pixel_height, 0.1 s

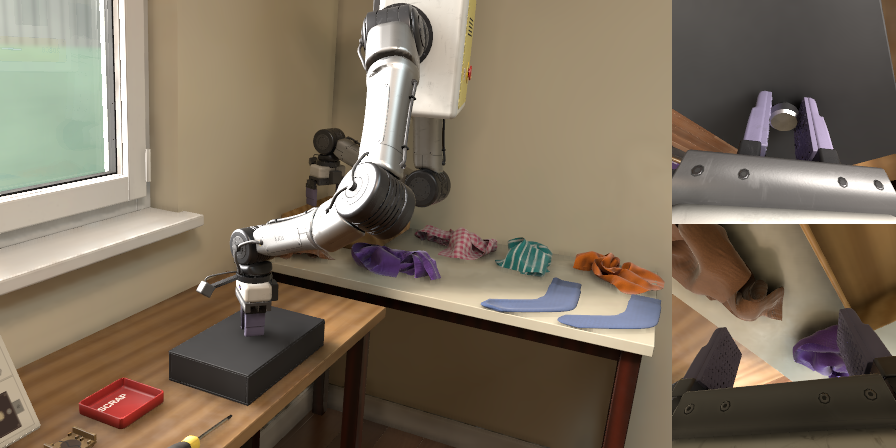R -3 440 1904, -1 100 0, 79 1 61, 94. L -136 559 1244, 0 100 0, -33 0 95, 25. Base. Camera 638, 2 26 97, 100 -6 0

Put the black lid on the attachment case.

R325199197 L251326078500500500517 B500500500
